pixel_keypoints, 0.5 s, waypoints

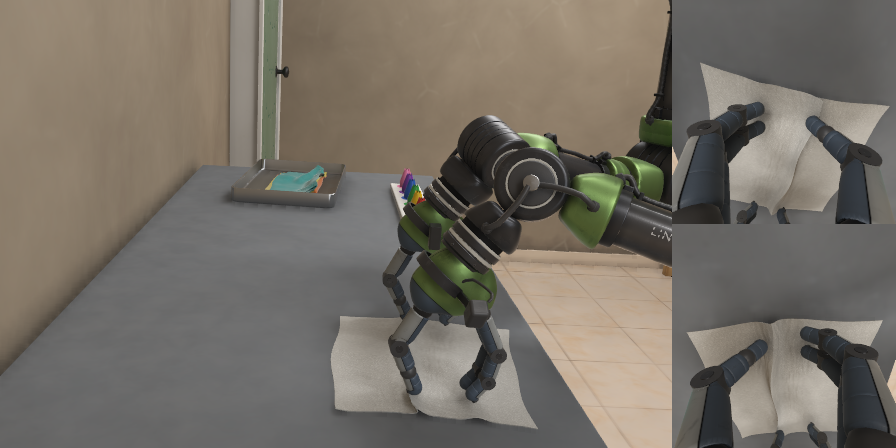R 124 118 933, -4 96 28, 100 5 -4, 36, tips 0 -27 146, 12 26 147, -12 26 147. L 120 174 746, -4 96 28, -100 -2 -6, 45, tips 0 33 146, 12 -30 147, -12 -28 147. Base. Camera 397, 5 -96 -28

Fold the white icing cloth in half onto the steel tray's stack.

R596506501567628501610631501t500499500i500501500m500501500 L613587501578738502629738501t500496499i500502499m500501500 B500500500
